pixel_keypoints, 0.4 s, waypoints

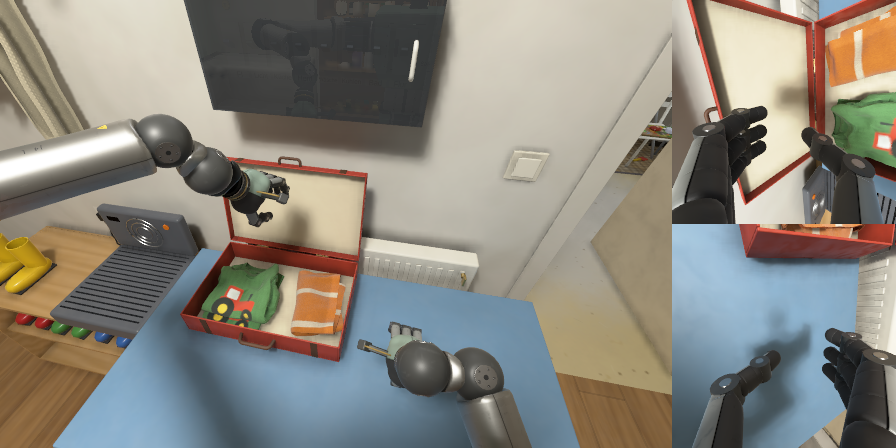R 137 297 667, 3 35 94, 25 -91 33, 49, tips 0 -13 145, 23 54 147, 0 54 147, -23 54 147. L -152 -49 715, 25 16 95, -33 94 -7, 40, tips 0 30 145, 23 -28 147, 0 -28 146, -23 -28 146. Base. Head 12 41. Camera 774, 0 -75 -66

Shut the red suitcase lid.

R570703500557725498563671501t500500500i500500500m500499500r500500500 L412418506432444518435403501t500500500i500500500m500500500r500500500 B500500500
